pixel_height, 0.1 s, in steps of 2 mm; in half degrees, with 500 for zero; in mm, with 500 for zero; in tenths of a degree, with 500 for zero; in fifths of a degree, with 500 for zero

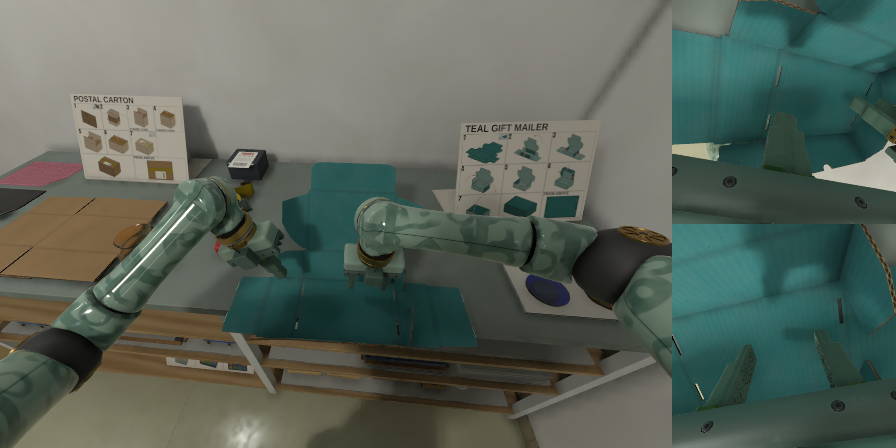R 71 484 318, -1 99 12, 100 2 -6, 60. L -118 443 320, 44 90 -1, 90 -44 -4, 0. Base. Head 5 43. Camera 1389, 0 69 73, 100 0 0

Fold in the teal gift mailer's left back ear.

R364292434500500499500 L262268469493501480500 B500500500
